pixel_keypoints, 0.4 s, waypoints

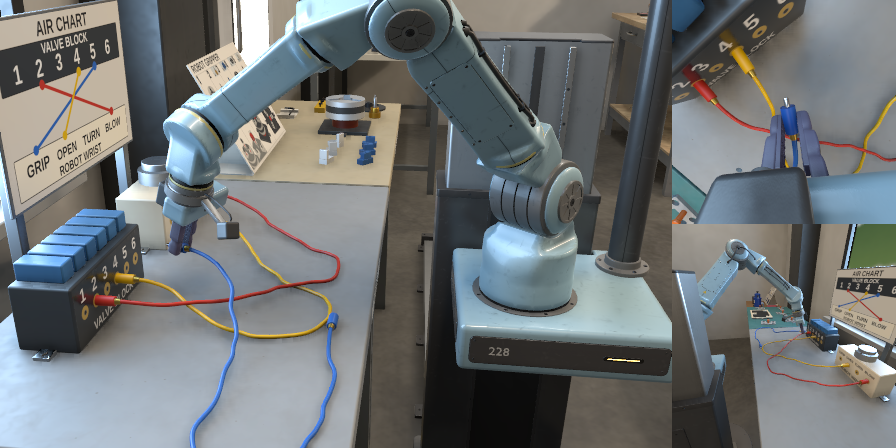R -238 32 1033, -28 82 50, 46 -34 82, 13. Camera 524, 0 -93 -38

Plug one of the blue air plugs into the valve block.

R336409524316517518322510509
